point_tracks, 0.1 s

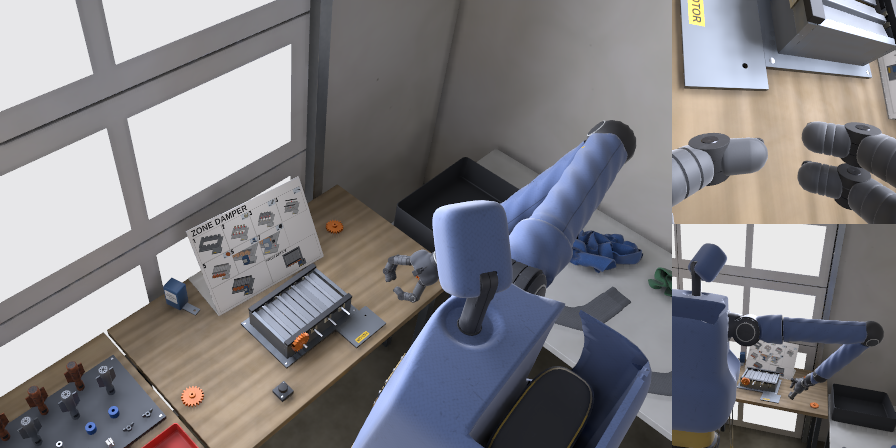R 179 194 2115, -71 45 54, -44 -89 16, 21, tips 0 -23 158, 15 21 160, -15 21 160. Base. Camera 1736, 5 -69 -72
0: (420.6, 268.4, 2.050)
1: (394.0, 289.8, 2.111)
2: (388.2, 278.2, 2.118)
3: (0.000, -0.023, 0.158)
4: (0.015, 0.021, 0.160)
5: (-0.015, 0.021, 0.160)
base: (0.000, 0.000, 0.000)

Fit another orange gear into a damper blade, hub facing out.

0: (425.1, 257.7, 2.071)
1: (404.4, 282.4, 2.139)
2: (396.6, 272.2, 2.145)
5: (-0.015, 0.020, 0.159)
